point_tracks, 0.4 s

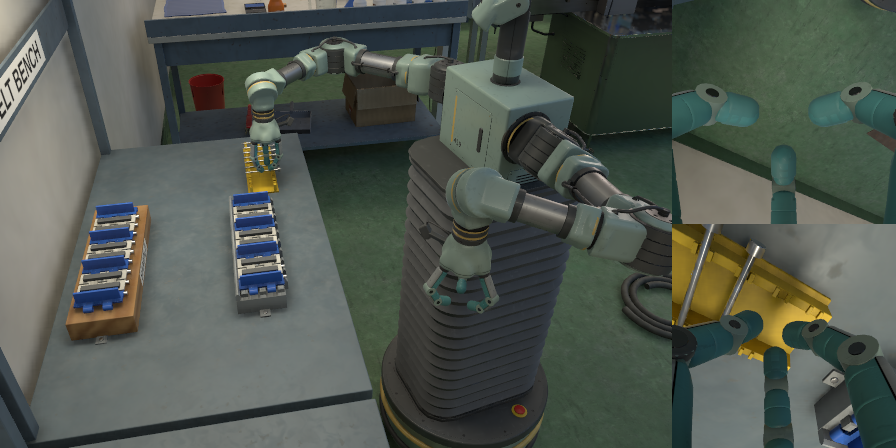R -201 -173 1744, 1 82 57, 19 56 -81, 19, tips 0 -25 147, 7 4 146, -19 3 151. L 227 143 1089, 1 82 58, 26 -56 79, 36, tips 0 26 132, 23 -13 132, -22 -13 132. Base. Camera 942, -1 -81 -58
0: (263.7, 127.4, 1.676)
1: (266.2, 161.4, 1.760)
2: (267.5, 167.7, 1.729)
3: (0.000, -0.025, 0.147)
4: (0.007, 0.004, 0.146)
5: (-0.019, 0.003, 0.151)
10: (466.1, 248.8, 1.020)
11: (459.8, 290.6, 1.111)
12: (456.8, 310.7, 1.067)
13: (0.000, 0.026, 0.132)
14: (0.023, -0.013, 0.132)
15: (-0.022, -0.013, 0.132)
base: (0.000, 0.000, 0.000)

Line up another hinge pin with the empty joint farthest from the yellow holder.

0: (260.2, 126.2, 1.708)
1: (262.8, 159.5, 1.793)
2: (263.9, 165.7, 1.762)
10: (466.0, 248.8, 1.020)
11: (459.6, 290.6, 1.111)
12: (456.7, 310.6, 1.067)
13: (0.000, 0.027, 0.132)
15: (-0.022, -0.013, 0.133)
